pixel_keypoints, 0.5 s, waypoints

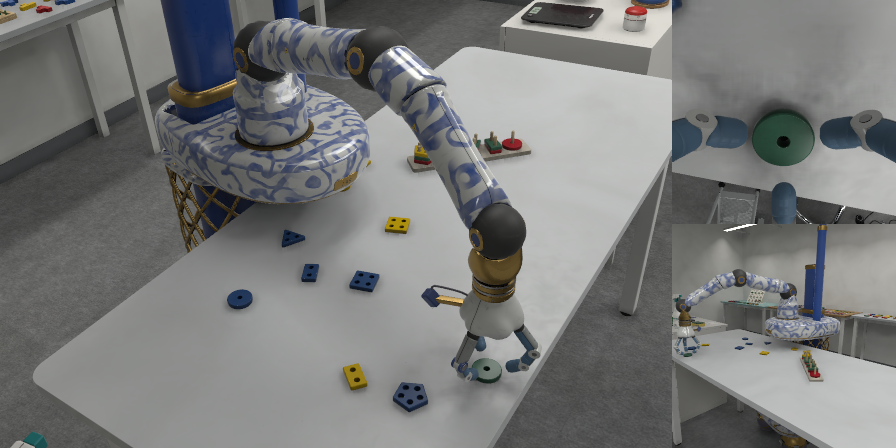R 233 215 1087, 7 82 57, 76 -42 50, 52, tips 0 -35 136, 29 17 135, -29 17 135. Base. Camera 833, -7 -82 -57

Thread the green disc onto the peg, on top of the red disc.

R653636512636736514663706508t500505498i494496497m506497497 B500500500
